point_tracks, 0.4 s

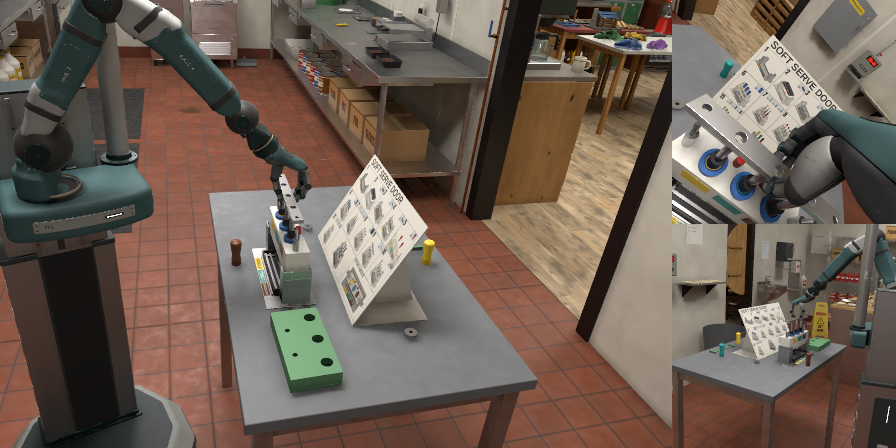R -114 -71 1397, -5 88 47, 97 -7 24, 21, tips 16 25 125, 22 60 126, 4 62 126. Base. Camera 1714, 7 -87 -49
0: (289.6, 148.7, 1.341)
1: (280.8, 194.9, 1.393)
2: (297.0, 194.0, 1.402)
3: (0.016, 0.025, 0.125)
4: (0.022, 0.060, 0.126)
5: (0.004, 0.062, 0.126)
base: (0.000, 0.000, 0.000)

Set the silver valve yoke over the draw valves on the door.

0: (289.3, 152.6, 1.346)
1: (283.5, 198.3, 1.399)
2: (293.7, 197.7, 1.405)
3: (0.018, 0.046, 0.119)
4: (0.020, 0.043, 0.119)
5: (0.005, 0.057, 0.124)
